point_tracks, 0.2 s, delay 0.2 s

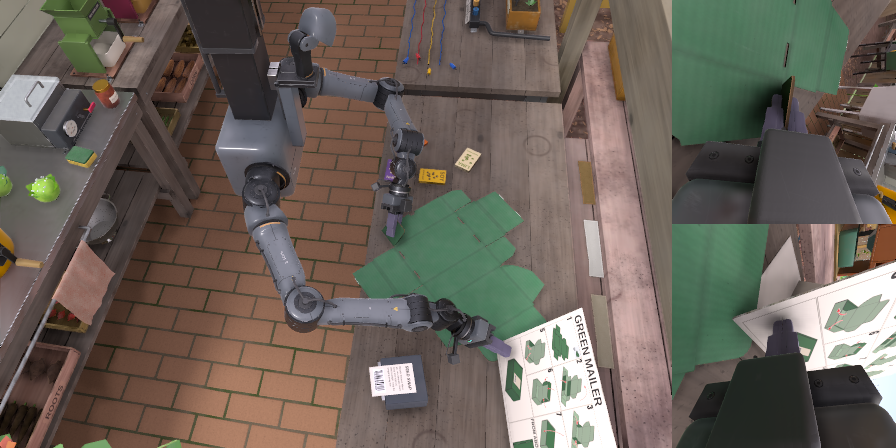R 452 339 1341, 86 49 16, 36 -35 -86, 0. L 180 27 1596, -13 97 22, -74 5 -67, 8. Base. Camera 1408, -9 -53 -85
0: (467.5, 329.1, 1.321)
1: (501.5, 350.0, 1.349)
2: (506.4, 349.0, 1.332)
10: (397.6, 194.5, 1.569)
11: (388.6, 231.6, 1.587)
12: (394.5, 231.1, 1.605)
base: (0.000, 0.000, 0.000)

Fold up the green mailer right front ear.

0: (471.7, 328.1, 1.327)
1: (505.0, 348.7, 1.358)
2: (511.2, 347.4, 1.336)
10: (395.1, 196.1, 1.568)
11: (386.6, 233.2, 1.587)
12: (390.7, 232.8, 1.601)
base: (0.000, 0.000, -0.001)
